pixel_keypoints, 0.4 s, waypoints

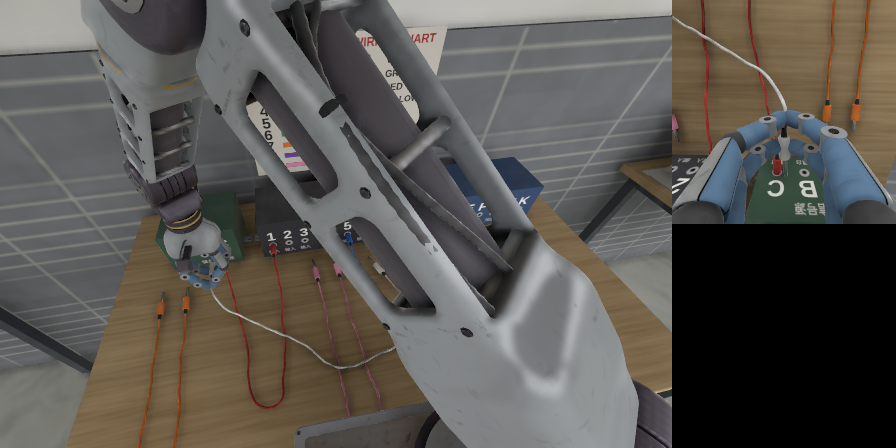R -261 107 639, 2 73 68, -97 17 -16, 0, tips 19 -3 146, 18 6 147, -18 11 145, -18 -11 145. Base. Head -10 47. Camera 637, 0 -68 -73

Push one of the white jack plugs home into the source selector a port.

R318523529346580525336582526t500530479i500456464m500459472r500542471
